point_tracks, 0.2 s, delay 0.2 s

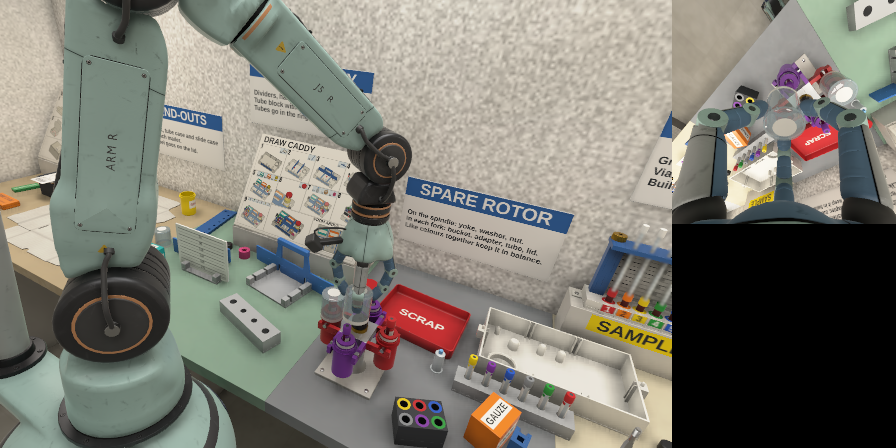R 40 123 644, -8 89 44, 16 -43 89, 41, tips 0 -28 146, 25 14 146, -24 14 146. Base. Camera 1474, 8 -89 -44
0: (366.5, 233.0, 0.591)
1: (356.3, 305.3, 0.617)
2: (360.0, 284.2, 0.671)
3: (0.000, -0.028, 0.146)
4: (0.025, 0.014, 0.146)
5: (-0.024, 0.014, 0.146)
base: (0.000, 0.000, 0.000)

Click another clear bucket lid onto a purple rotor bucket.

0: (364.0, 235.4, 0.593)
1: (355.1, 304.3, 0.627)
2: (358.0, 288.1, 0.668)
3: (0.000, -0.009, 0.137)
4: (0.000, 0.000, 0.133)
5: (0.001, 0.001, 0.133)
base: (0.000, 0.000, 0.001)
